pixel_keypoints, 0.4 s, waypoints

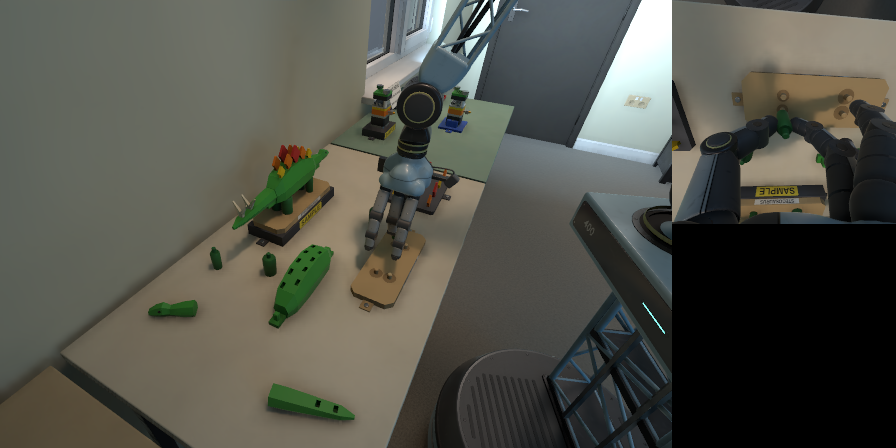R 142 1 813, -5 82 57, -46 49 -74, 12, tips 0 -19 174, 30 94 176, 0 17 177, -30 94 176. Base. Camera 569, 2 -79 -61

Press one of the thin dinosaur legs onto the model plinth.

R569431507562497498559503508t500537479i500500500m500444458r500500500
